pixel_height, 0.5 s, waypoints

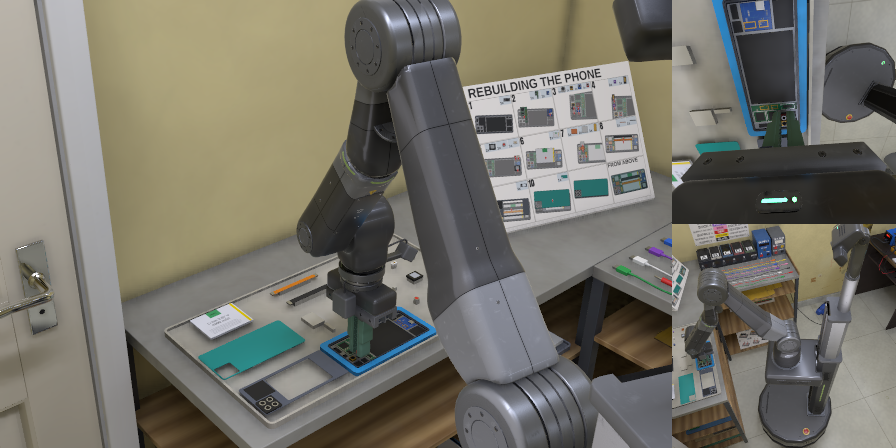R 46 836 1124, 0 100 0, 65 0 -76, 7. Base. Camera 866, 1 48 88, 100 -1 0

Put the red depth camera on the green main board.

R358347026501501500506 B500500500
